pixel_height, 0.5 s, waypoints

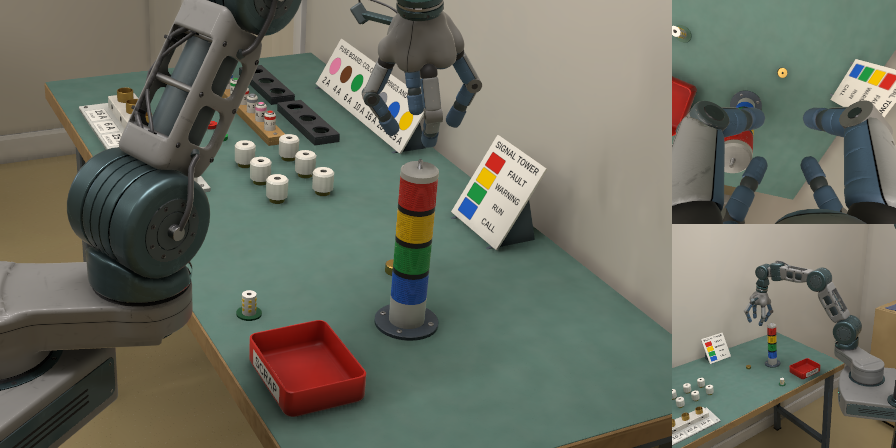R 143 574 1401, 11 98 14, 98 -13 14, 64, tips 0 -41 158, 41 0 157, 0 41 158, -41 0 157. Base. Camera 852, 2 47 88, 100 -5 0

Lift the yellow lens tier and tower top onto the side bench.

R421147267500500501501t500500500i500500500m500500500r500500500 B500500500
